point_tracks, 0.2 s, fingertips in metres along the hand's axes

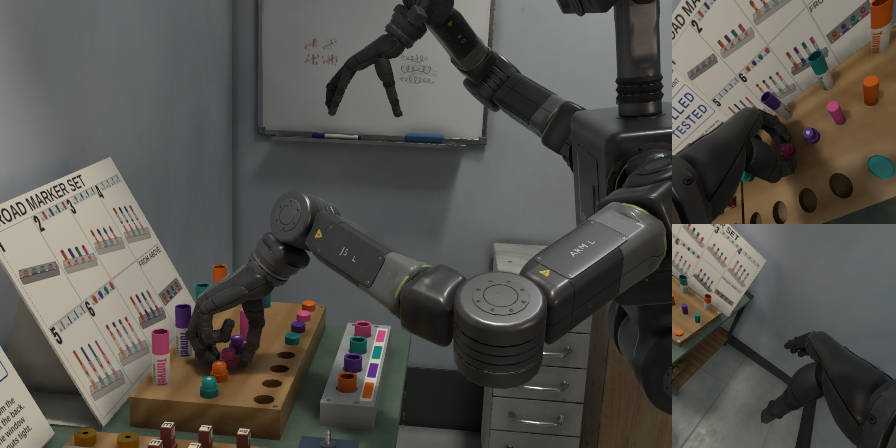R 52 -206 1590, -2 97 24, -100 -4 7, 96, tips 15 -12 123, 21 106 124, 4 106 125, -13 107 122, -28 104 102. L -145 176 1192, -3 97 24, 99 6 -12, 29, tips 15 -24 125, 23 -69 125, 6 -69 125, -10 -41 66, -21 -39 60. Base. Camera 481, 3 -97 -24
0: (366.0, 40.9, 1.561)
1: (396.0, 109.8, 1.586)
2: (331.8, 107.7, 1.594)
3 thumb: (0.015, -0.012, 0.123)
4 index: (0.021, 0.106, 0.124)
5 middle: (0.004, 0.106, 0.125)
6 ring: (-0.013, 0.107, 0.122)
7 little: (-0.028, 0.104, 0.102)
10: (227.7, 268.5, 1.163)
11: (245.9, 354.7, 1.189)
12: (210.3, 352.0, 1.195)
13 thumb: (0.015, -0.024, 0.125)
14 index: (0.023, -0.069, 0.125)
15 middle: (0.006, -0.069, 0.125)
16 ring: (-0.010, -0.041, 0.066)
17 little: (-0.021, -0.039, 0.060)
base: (0.000, 0.000, 0.000)

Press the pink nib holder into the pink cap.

0: (365.8, 41.0, 1.561)
1: (395.9, 109.8, 1.587)
2: (331.7, 107.7, 1.595)
10: (227.6, 268.8, 1.163)
11: (242.0, 354.7, 1.190)
12: (213.8, 352.5, 1.194)
13 thumb: (0.015, -0.030, 0.125)
14 index: (0.023, -0.064, 0.125)
15 middle: (0.006, -0.064, 0.125)
17 little: (-0.021, -0.039, 0.059)
